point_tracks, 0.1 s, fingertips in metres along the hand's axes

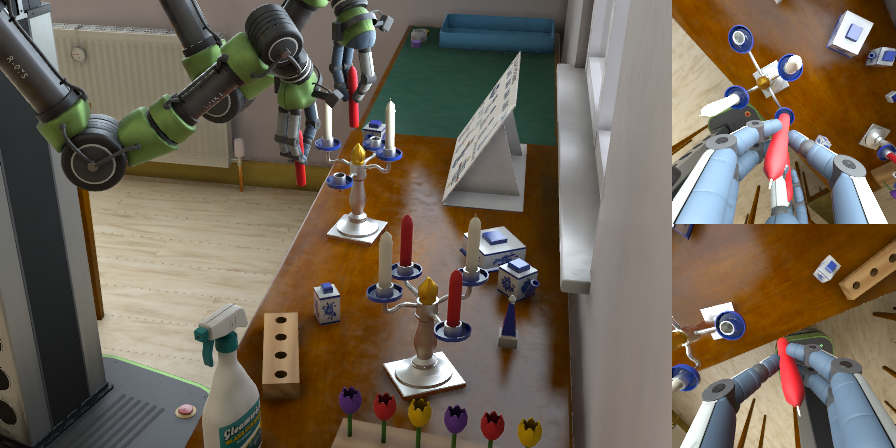R -62 -124 1552, 0 89 46, -50 40 -77, 3, tips 0 -10 144, 12 11 146, -12 9 146. L 32 -233 1591, 1 89 46, 56 38 -73, 3, tips 0 10 144, 12 -11 146, -12 -10 146. Base. Camera 1578, 0 -88 -47
0: (298.1, 85.1, 1.496)
1: (302.7, 149.0, 1.561)
2: (295.6, 153.6, 1.543)
3 thumb: (0.000, -0.010, 0.144)
4 index: (0.012, 0.011, 0.146)
5 middle: (-0.012, 0.009, 0.146)
10: (353.1, 25.4, 1.535)
11: (356.8, 93.9, 1.582)
12: (349.2, 90.3, 1.599)
13 thumb: (0.000, 0.010, 0.144)
14 index: (0.012, -0.011, 0.146)
15 middle: (-0.012, -0.010, 0.146)
base: (0.000, 0.000, 0.000)

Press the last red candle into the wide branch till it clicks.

0: (320.2, 74.3, 1.537)
1: (323.2, 137.2, 1.601)
2: (318.0, 141.1, 1.585)
3 thumb: (0.000, 0.008, 0.135)
4 index: (0.012, -0.004, 0.140)
5 middle: (-0.012, -0.008, 0.139)
10: (363.6, 18.2, 1.593)
11: (366.8, 84.0, 1.642)
12: (359.1, 81.5, 1.655)
13 thumb: (0.000, -0.006, 0.136)
14 index: (0.012, 0.004, 0.140)
15 middle: (-0.012, 0.004, 0.140)
